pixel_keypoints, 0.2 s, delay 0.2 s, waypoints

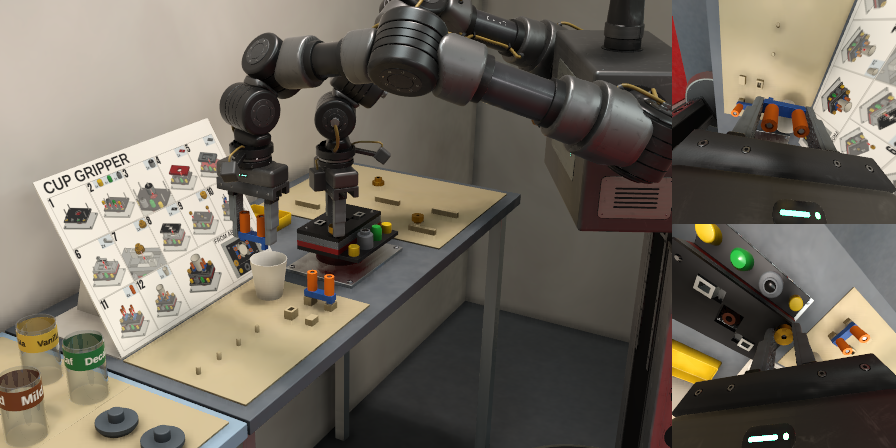R -1 5 1651, 0 92 38, 33 36 -87, 23. L -133 14 1486, 0 93 38, -85 -20 48, 55. Base. Camera 728, 0 -92 -38

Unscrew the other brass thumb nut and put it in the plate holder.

R499410500490501491508505509 L416407500401505499436517501 B500500501
